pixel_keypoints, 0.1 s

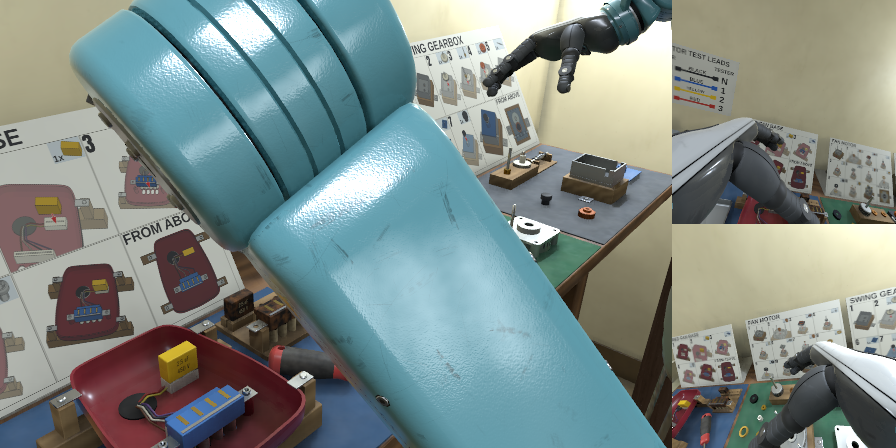R 258 -190 860, -59 76 -27, -61 -19 77, 96, tips 15 -12 123, 21 106 124, 4 106 125. L -63 -63 386, 26 10 96, 91 30 -28, 96, tips 15 12 123, 21 -106 124, 4 -106 125. Base. Camera 484, 2 -90 -43

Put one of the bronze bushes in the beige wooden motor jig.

R731201501 L282235502483380502319309501 B514538481
